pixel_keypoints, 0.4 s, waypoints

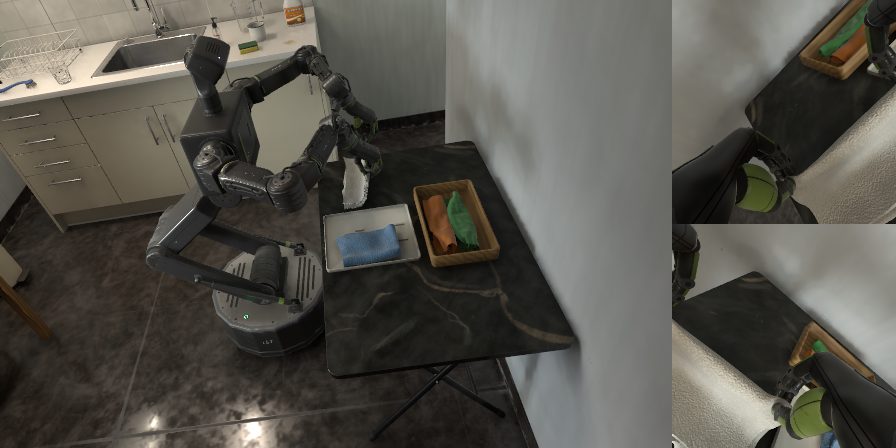R 104 -168 1544, 6 74 67, 99 -11 3, 2, tips 17 40 123, 24 57 125, 7 57 125, -10 43 56, -22 42 51. L 106 -308 1700, 6 74 67, -99 -5 14, 0, tips 16 -41 123, 24 -56 125, 6 -55 124, -10 -43 56, -22 -42 51. Base. Camera 1029, -15 -73 -66

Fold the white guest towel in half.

R537381505534427505538427505t500511496i499493497m500495498r500500500l500500500 L534331505529375505535375505t500489496i498507497m499505498r500500500l500500500 B500500500
